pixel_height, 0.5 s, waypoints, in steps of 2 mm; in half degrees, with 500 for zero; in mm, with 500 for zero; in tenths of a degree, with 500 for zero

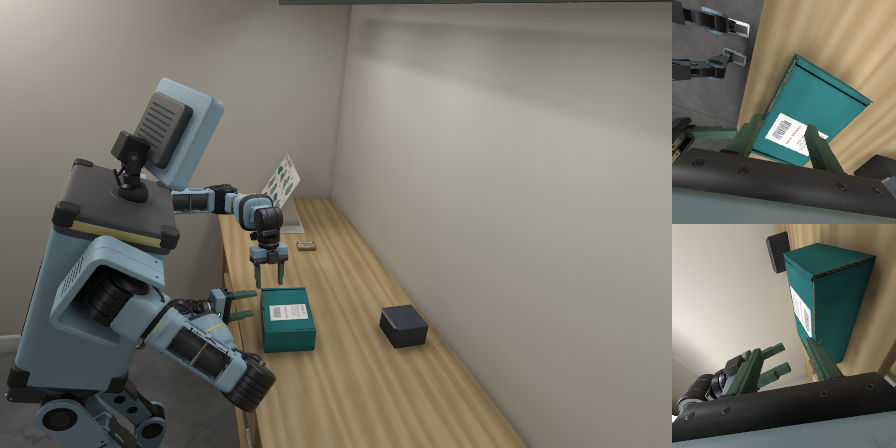R -172 771 1095, 81 12 58, -13 99 -2, 60. L -131 759 1199, 8 99 -15, 90 0 44, 60. Base. Camera 1754, 4 41 91, 99 -10 0

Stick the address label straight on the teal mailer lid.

R249303491500500500500 L263266509500500500500 B500500500
